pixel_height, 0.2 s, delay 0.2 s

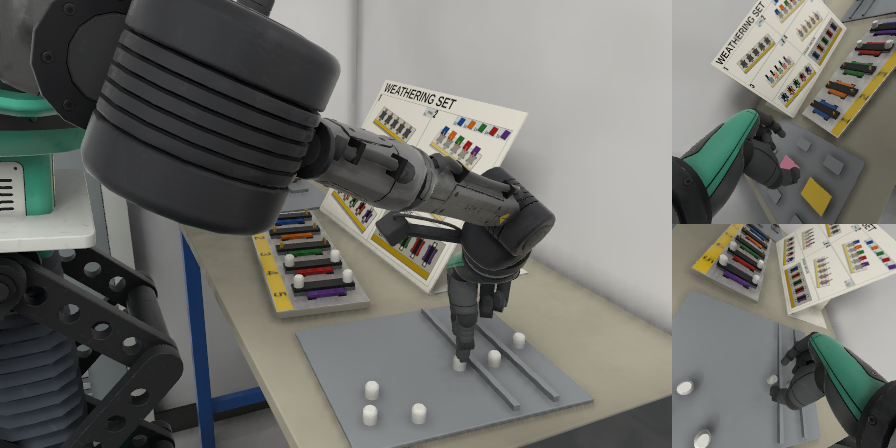R 148 367 597, 1 100 0, 8 0 100, 22, tips 15 21 124, 15 73 125, 7 43 74, -10 40 66, -22 39 60. L -194 258 1177, 0 100 0, -99 0 10, 35, tips 15 -12 124, 15 -81 126, 7 -43 74, -10 -40 66, -21 -39 60. Base. Camera 413, 0 35 94, 100 0 0

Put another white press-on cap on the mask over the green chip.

R458351026500500500492t500506500i500493500m500500500r500501499l500500499 L239136155500500500501t500500500m500500500r500500499l500500500 B500500500
